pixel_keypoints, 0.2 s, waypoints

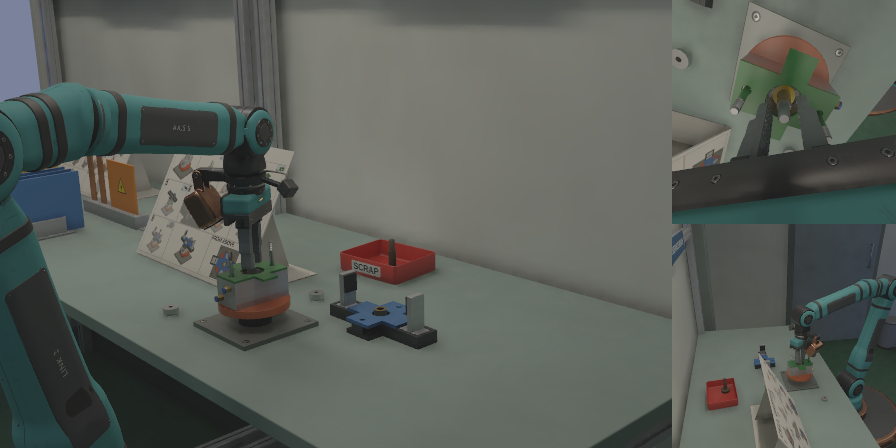R -147 60 1547, 4 96 26, -27 26 -93, 28. Camera 584, -4 -96 -26

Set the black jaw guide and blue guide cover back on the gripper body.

R410445499419539499409551499
